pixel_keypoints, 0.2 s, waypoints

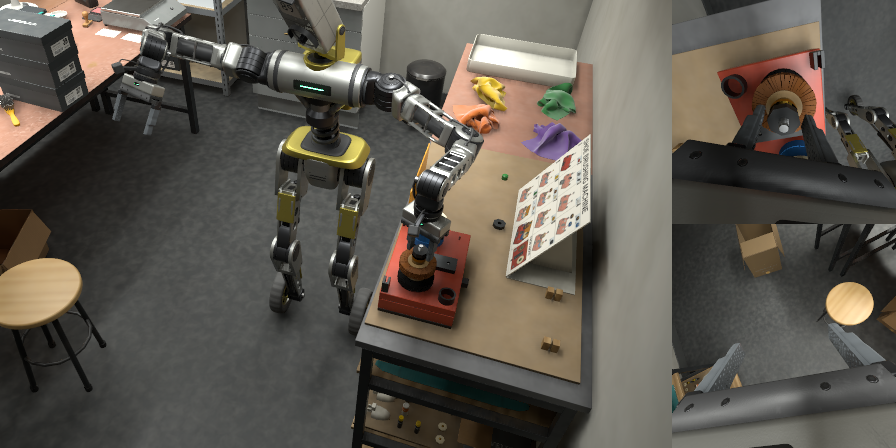R -554 -273 1582, -34 92 19, -83 -39 39, 110. L 212 66 1466, -4 74 67, -74 -47 48, 49. Base. Camera 1232, 3 -74 -67

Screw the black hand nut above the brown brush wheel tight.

L589484500570533493596542507 B500500500
